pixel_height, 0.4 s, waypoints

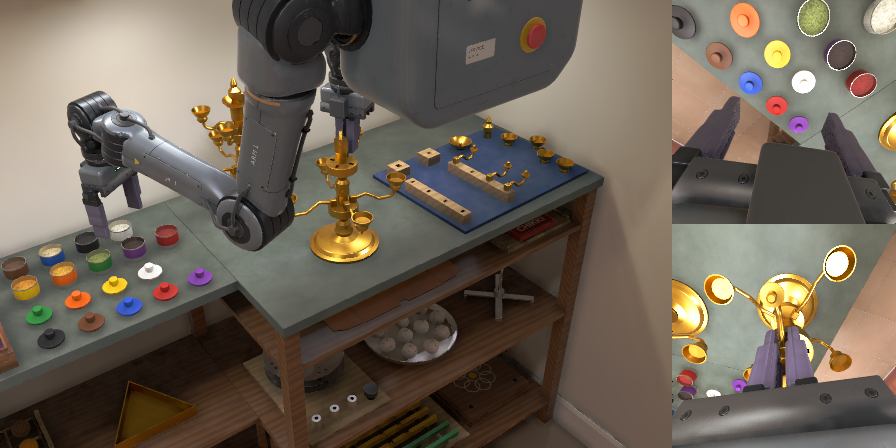R 1 673 1290, -1 100 0, 89 1 -46, 11. L -435 728 1134, 0 100 0, 36 0 93, 94. Base. Camera 898, -2 56 83, 100 3 0

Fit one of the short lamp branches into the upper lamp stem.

R347148216500500500489 L118215170
